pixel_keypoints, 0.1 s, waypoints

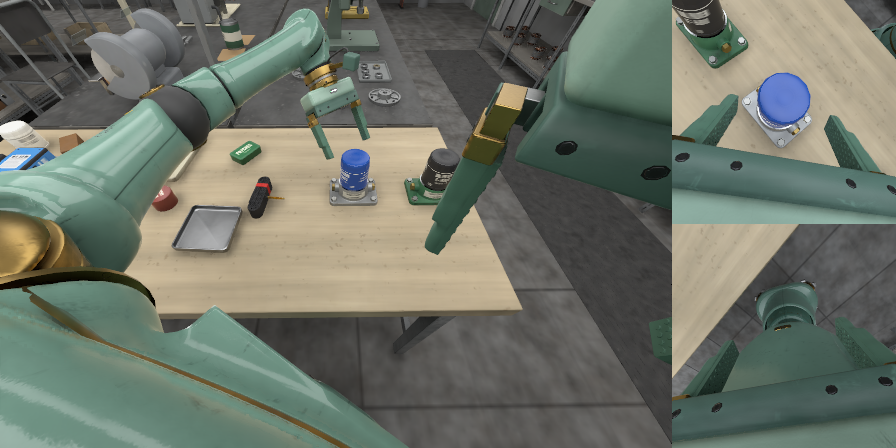R 119 30 134, 0 60 80, 85 42 -31, 110. L 26 -181 539, 40 84 36, -77 52 -37, 99. Base. Camera 461, 0 -60 -80

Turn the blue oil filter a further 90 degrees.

R953127496 L485257427488365430529335437 B500500500
